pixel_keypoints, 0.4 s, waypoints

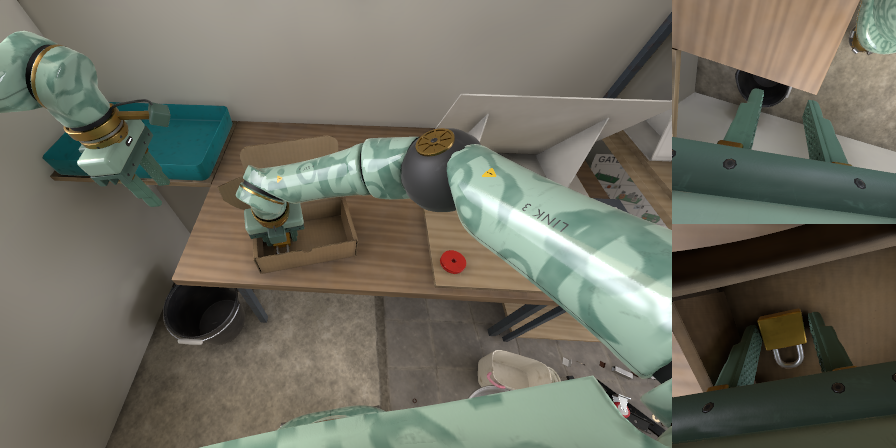R -127 33 672, -3 43 90, 98 -18 12, 47. L -323 -62 520, 10 56 82, 4 82 -56, 40. Base. Head -9 54. Camera 586, 0 -58 -81

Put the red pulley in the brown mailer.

R428438368424490390455481391 L272367499 B500500500
